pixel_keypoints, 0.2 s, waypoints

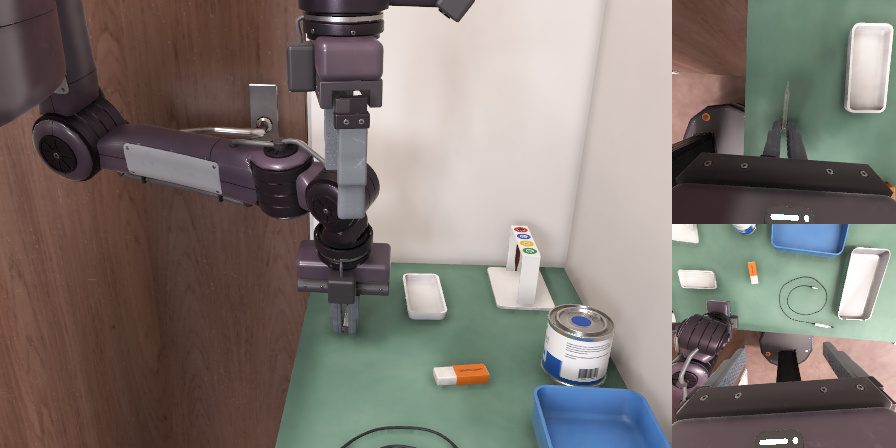R 6 -40 564, 0 92 40, 10 39 -91, 110. L 12 128 858, 3 79 62, 100 4 -9, 8. Camera 474, 0 -92 -40

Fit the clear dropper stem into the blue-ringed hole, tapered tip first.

R506214500498396500515470500 L508502497525606499507612494
